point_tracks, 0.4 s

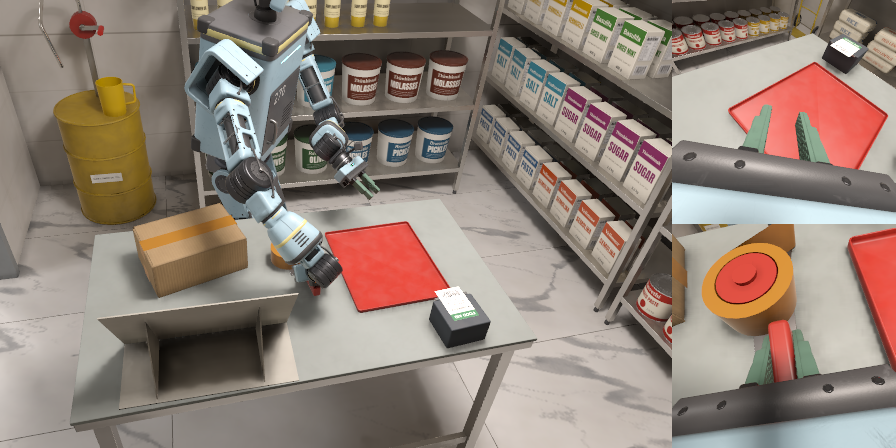R -95 135 1612, -32 5 95, 93 -19 32, 22. L 117 -101 1715, 70 71 -7, -56 49 -66, 31. Base. Camera 1124, 6 -79 -61
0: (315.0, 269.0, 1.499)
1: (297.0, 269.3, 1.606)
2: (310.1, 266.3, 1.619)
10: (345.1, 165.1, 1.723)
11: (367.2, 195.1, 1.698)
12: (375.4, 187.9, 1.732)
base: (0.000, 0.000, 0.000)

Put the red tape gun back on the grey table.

0: (314.9, 268.7, 1.499)
1: (292.5, 270.1, 1.601)
2: (314.4, 265.1, 1.624)
10: (345.1, 165.1, 1.723)
11: (367.2, 195.1, 1.698)
12: (375.3, 187.9, 1.732)
